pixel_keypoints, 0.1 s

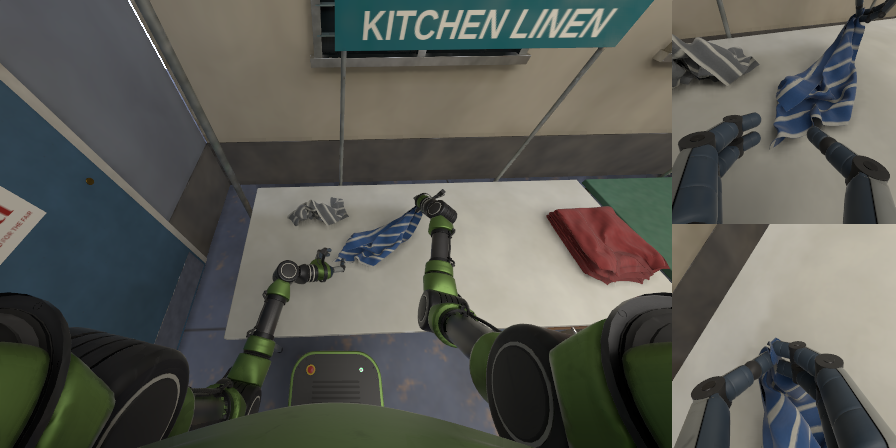R 392 -71 997, 33 8 94, 60 75 -27, 0, tips 0 -17 142, 12 -4 144, -12 -4 143. L -3 131 892, 44 -27 86, 86 42 -31, 50, tips 0 34 146, 12 -33 146, -12 -33 147. Base. Head 0 55. Camera 1678, 0 -57 -82

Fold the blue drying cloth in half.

R588468500t500523488i500481488m500482489 L482568510507555505490540510t500500500i500500500m500500500 E500499
